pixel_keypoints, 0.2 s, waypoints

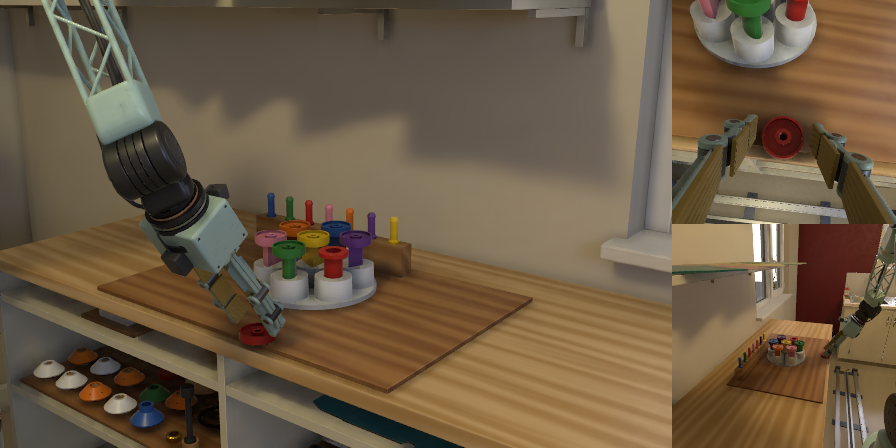R -133 143 1302, 36 67 65, 78 17 -60, 72. Base. Camera 1423, 0 -96 -27

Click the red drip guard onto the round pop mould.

R383570503397631502438652502 B500500500
